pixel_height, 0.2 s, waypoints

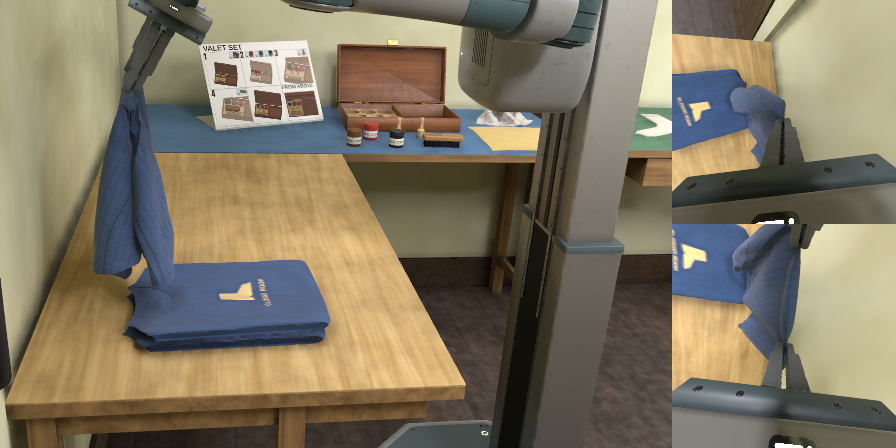R -364 292 1475, -46 88 -10, -87 -47 -18, 7. L -327 291 1307, -46 88 -10, -86 -47 -18, 4. Base. Camera 710, 2 37 93, 100 -5 0

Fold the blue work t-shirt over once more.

R133067419500500500498 L131086419500500500497
